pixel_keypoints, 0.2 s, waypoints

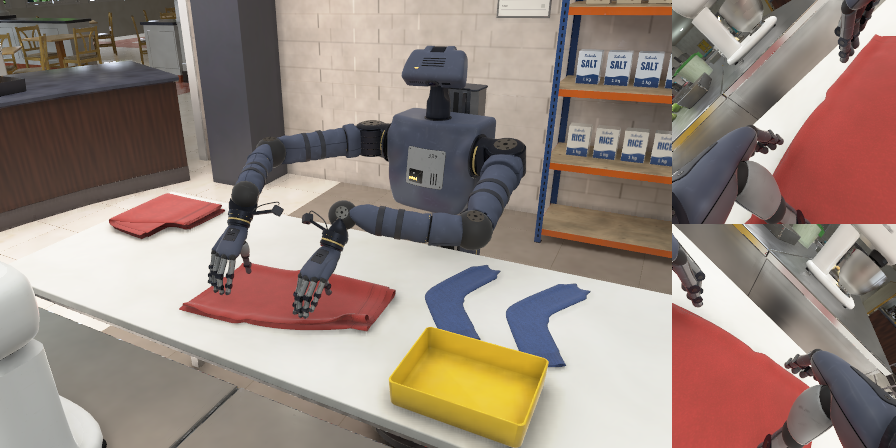R -254 143 1468, 2 92 38, -35 36 -86, 96, tips 15 -12 123, 21 106 124, 4 107 125, -12 107 122, -28 104 102. L -55 188 1395, 2 92 38, 61 -31 73, 96, tips 15 12 123, 21 -106 124, 4 -106 125, -12 -107 121, -28 -104 102. Base. Camera 783, -4 -91 -41

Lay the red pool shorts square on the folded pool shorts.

R404507505416556507400586505t500500500i500500500m500499501r500501500l501500500 L472539496490593493456618498t500499500i500500501m500500501r500500500l500501500
